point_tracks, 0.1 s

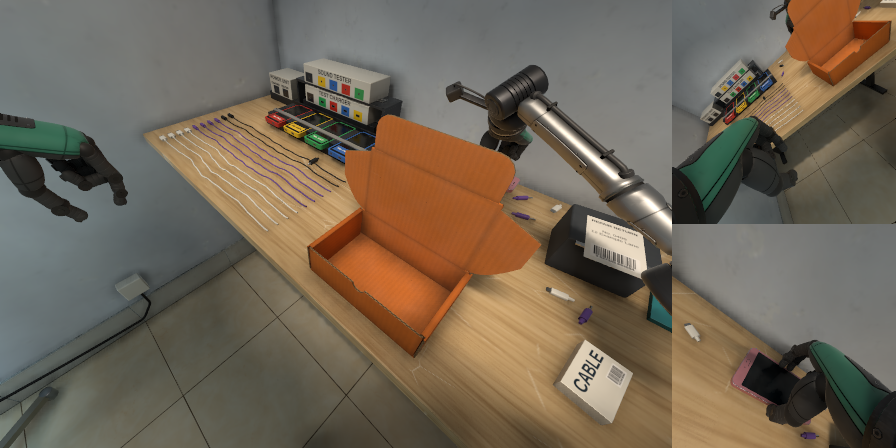R 342 -130 602, 2 69 73, 70 -53 48, 59, tips 15 9 124, 24 82 125, 7 85 125, -10 42 56, -22 42 51. L -329 -27 361, 1 70 71, -74 48 -47, 18, tips 15 -24 124, 15 -71 126, 6 -43 74, -10 -41 66, -22 -39 60. Base. Head 0 31. Camera 1196, 0 -71 -71
0: (507.3, 115.2, 0.515)
1: (475.9, 174.2, 0.583)
2: (490.5, 159.6, 0.622)
3: (0.015, 0.009, 0.124)
4: (0.024, 0.082, 0.125)
5: (0.007, 0.085, 0.125)
6: (-0.010, 0.042, 0.056)
7: (-0.022, 0.042, 0.051)
10: (21.6, 117.4, 0.275)
11: (80.2, 210.0, 0.352)
12: (112.3, 197.6, 0.369)
13: (0.015, -0.024, 0.124)
14: (0.015, -0.071, 0.126)
15: (0.006, -0.043, 0.074)
16: (-0.010, -0.041, 0.066)
17: (-0.022, -0.039, 0.060)
base: (0.000, 0.000, 0.000)
head: (0.002, 0.542)

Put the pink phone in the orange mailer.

0: (521.0, 98.3, 0.481)
1: (487.4, 161.6, 0.552)
2: (499.5, 149.7, 0.583)
3: (0.016, 0.024, 0.123)
4: (0.023, 0.074, 0.125)
5: (0.006, 0.076, 0.124)
6: (-0.011, 0.042, 0.056)
7: (-0.021, 0.041, 0.051)
10: (21.3, 117.6, 0.275)
11: (80.0, 210.2, 0.352)
12: (112.2, 197.8, 0.369)
14: (0.015, -0.070, 0.126)
16: (-0.010, -0.041, 0.065)
17: (-0.021, -0.039, 0.060)
